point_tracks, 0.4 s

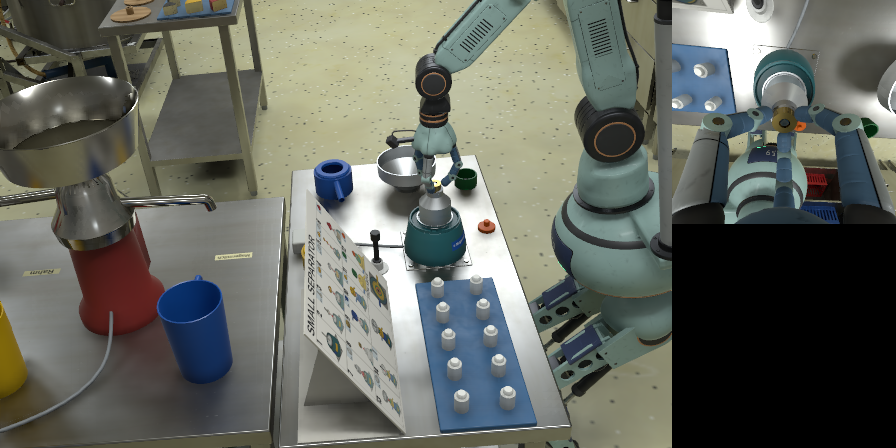R 217 -92 1616, 9 81 58, 40 -56 72, 30, tips 0 -24 145, 20 11 145, -19 11 145. Base. Camera 1063, -9 -81 -58
0: (433.0, 133.0, 1.546)
1: (430.1, 187.0, 1.598)
2: (436.9, 175.3, 1.634)
3: (0.000, -0.024, 0.145)
4: (0.020, 0.011, 0.145)
5: (-0.019, 0.011, 0.145)
base: (0.000, 0.000, 0.000)

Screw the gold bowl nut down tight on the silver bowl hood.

0: (433.1, 133.1, 1.546)
1: (440.7, 186.7, 1.595)
2: (426.5, 175.6, 1.636)
3: (0.000, -0.026, 0.146)
4: (0.023, 0.013, 0.146)
5: (-0.022, 0.014, 0.146)
